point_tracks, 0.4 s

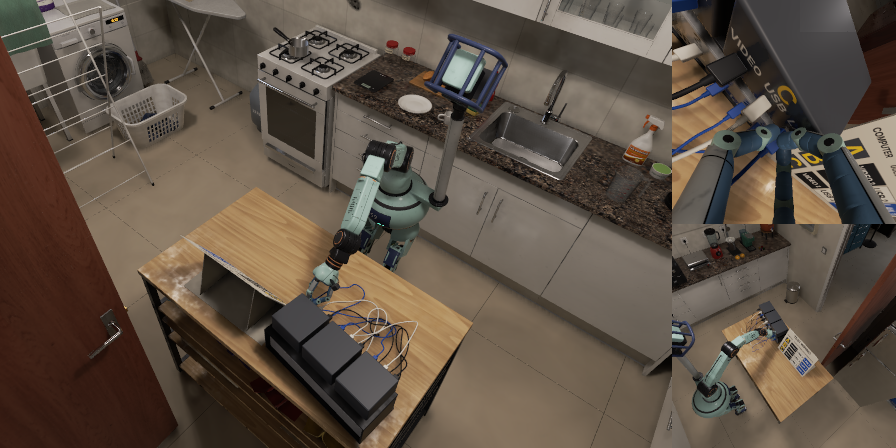R -90 271 1691, -51 84 19, -86 -52 -1, 4, tips 0 -14 145, 0 0 138, -13 7 145. Base. Camera 1574, 6 -69 -72
0: (326.8, 271.8, 1.668)
1: (312.5, 301.3, 1.691)
2: (306.8, 297.9, 1.691)
3: (0.000, -0.014, 0.145)
4: (0.000, 0.000, 0.138)
5: (-0.013, 0.007, 0.145)
base: (0.000, 0.000, 0.000)

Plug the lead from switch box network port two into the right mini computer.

0: (326.5, 271.8, 1.669)
1: (311.8, 301.0, 1.692)
2: (307.0, 298.1, 1.692)
3: (0.000, 0.003, 0.136)
4: (-0.006, -0.003, 0.135)
5: (0.007, -0.005, 0.132)
